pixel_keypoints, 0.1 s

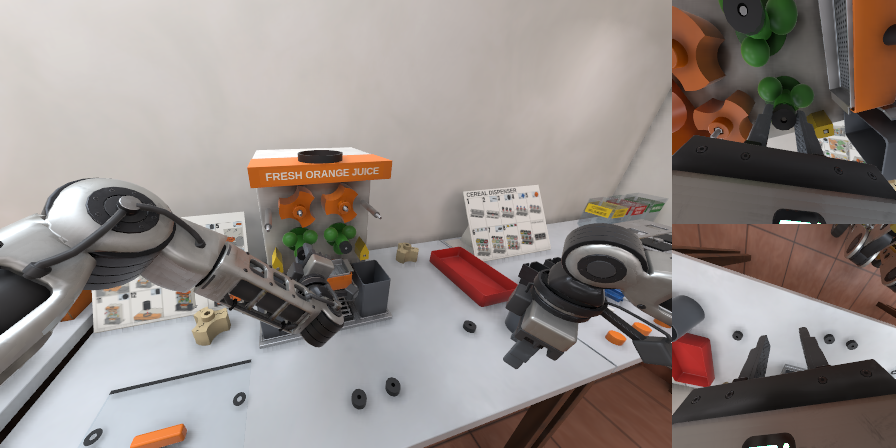R 306 209 378, -2 83 55, -70 38 -60, 42. L -79 75 553, -26 -41 88, -49 84 24, 31. Base. Camera 541, 0 -91 -42

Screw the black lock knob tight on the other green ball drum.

R719616500 L475591499462559502473528497 B500500500
